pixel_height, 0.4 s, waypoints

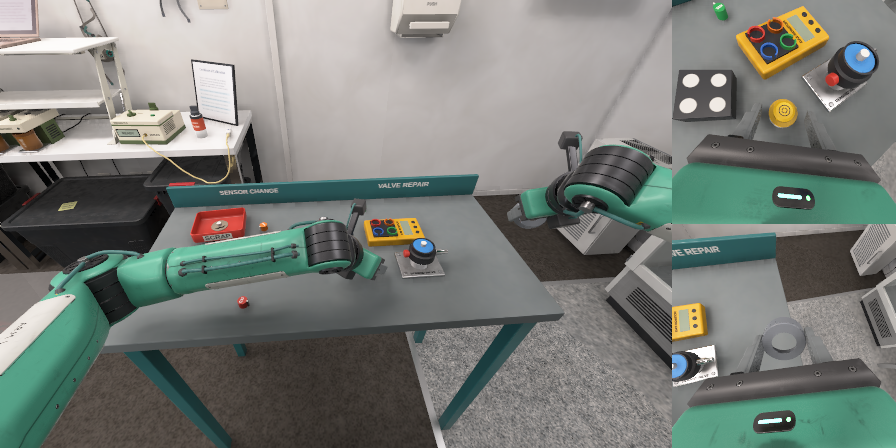R 399 359 465, 17 75 63, 98 -21 -2, 59. L 74 483 446, 42 74 53, 78 0 -63, 64. Camera 511, 0 64 77, 100 0 0

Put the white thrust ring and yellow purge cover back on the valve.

R530212152500500500490 L369261019500500500500
